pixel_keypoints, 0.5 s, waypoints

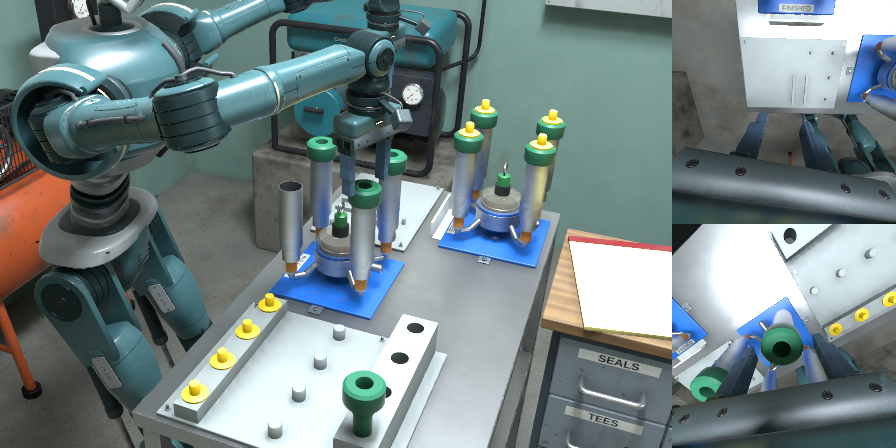R 48 -72 1202, -1 87 49, -68 36 -64, 72. L 93 -290 1545, -1 87 49, -56 39 -73, 42. Base. Camera 783, 2 -87 -49

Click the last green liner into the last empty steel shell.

R532347414 L546207500
